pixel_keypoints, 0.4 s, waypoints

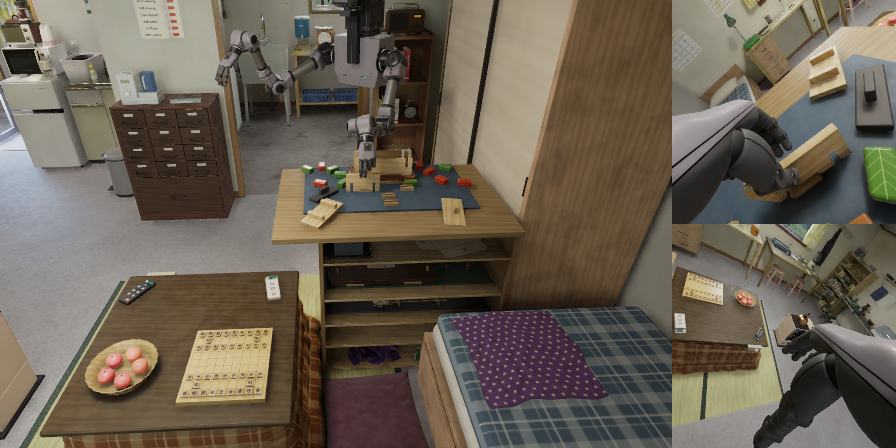R -533 -731 2195, 1 85 52, -57 43 -69, 96, tips 15 -12 123, 26 105 124, 5 106 125, -16 106 122, -40 102 103. L 121 -229 1925, 1 85 52, 4 -52 85, 24, tips 15 -28 125, 22 -67 125, 5 -66 125, -11 -40 66, -27 -37 59. Base. Camera 914, -1 -85 -52

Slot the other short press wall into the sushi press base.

L526391505526426502526431508t500492500i500507500m500508500r500500500l500500500 B500500500
